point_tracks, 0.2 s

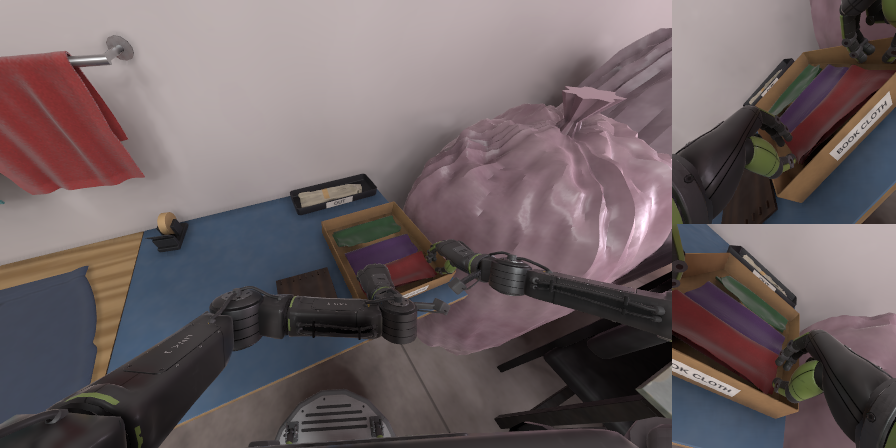R 300 121 676, -5 49 87, -32 -83 45, 18, tips 15 30 124, 24 63 125, 6 63 125, -10 40 66, -22 39 60. L 107 175 624, -6 49 87, 7 87 -49, 19, tips 15 -30 124, 24 -64 125, 6 -63 125, -10 -40 66, -21 -39 59. Base. Head -3 46. Camera 1424, 0 -69 -72
0: (454.9, 247.2, 0.571)
1: (437.7, 268.9, 0.667)
2: (431.1, 257.4, 0.684)
3: (0.015, 0.030, 0.124)
4: (0.024, 0.063, 0.125)
5: (0.006, 0.063, 0.125)
6: (-0.010, 0.040, 0.066)
7: (-0.022, 0.039, 0.060)
10: (384.1, 272.9, 0.520)
11: (374.4, 292.7, 0.615)
12: (372.3, 278.8, 0.634)
13: (0.015, -0.030, 0.124)
14: (0.024, -0.064, 0.125)
15: (0.006, -0.063, 0.125)
16: (-0.010, -0.040, 0.066)
17: (-0.021, -0.039, 0.059)
base: (0.000, 0.000, 0.000)
head: (-0.050, 0.804)

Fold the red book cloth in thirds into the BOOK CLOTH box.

0: (459.5, 240.1, 0.545)
1: (440.9, 263.8, 0.641)
2: (433.9, 251.9, 0.658)
5: (0.006, 0.064, 0.125)
7: (-0.021, 0.039, 0.060)
10: (387.3, 266.1, 0.495)
11: (376.6, 287.8, 0.590)
12: (374.3, 273.5, 0.608)
14: (0.023, -0.064, 0.125)
15: (0.006, -0.064, 0.125)
17: (-0.022, -0.039, 0.059)
head: (-0.052, 0.804)
